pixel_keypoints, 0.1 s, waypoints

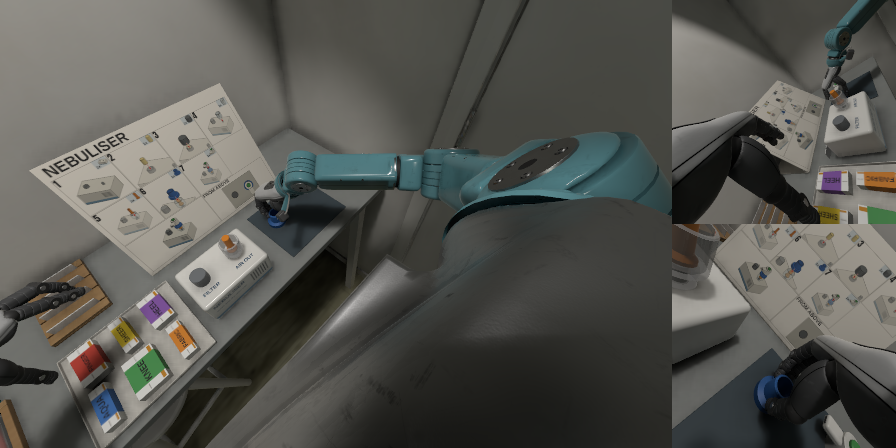R -167 -25 703, 0 57 82, -87 -40 28, 27, tips 15 26 124, 24 67 125, 6 68 125. L -405 160 375, 1 26 97, -3 97 -26, 96, tips 15 12 123, 21 -106 124, 4 -106 125. Base. Camera 596, 0 -57 -82

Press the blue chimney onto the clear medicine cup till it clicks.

R429440500444489503434482497t500506499i499498500m500498500 L120687498 B500500500
